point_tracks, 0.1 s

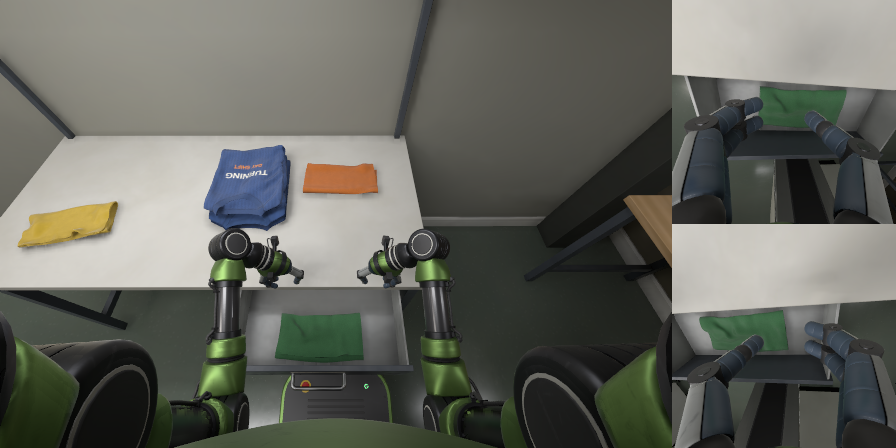R 118 167 807, -11 54 84, 99 5 9, 45, tips 0 -32 145, 12 31 146, -12 30 146. L -149 167 806, 10 54 84, 99 -6 -8, 46, tips 0 32 146, 12 -31 147, -12 -31 147. Base. Head 0 57. Camera 1663, 0 -54 -84
0: (385.8, 262.8, 0.706)
1: (364.2, 279.4, 0.803)
2: (385.8, 280.2, 0.810)
3: (0.000, -0.032, 0.145)
4: (0.012, 0.031, 0.146)
5: (-0.012, 0.030, 0.146)
10: (272.3, 262.9, 0.706)
11: (295.2, 279.5, 0.803)
12: (273.3, 280.4, 0.809)
13: (0.000, 0.032, 0.146)
14: (0.012, -0.031, 0.147)
15: (-0.012, -0.031, 0.147)
base: (0.000, 0.000, 0.000)
head: (0.001, 1.000)

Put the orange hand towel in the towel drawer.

0: (388.1, 241.8, 0.723)
1: (366.6, 260.5, 0.820)
2: (388.1, 261.4, 0.826)
3: (0.000, -0.032, 0.146)
4: (0.012, 0.031, 0.147)
5: (-0.012, 0.031, 0.147)
10: (277.6, 242.1, 0.723)
11: (299.6, 260.7, 0.820)
12: (278.1, 261.7, 0.826)
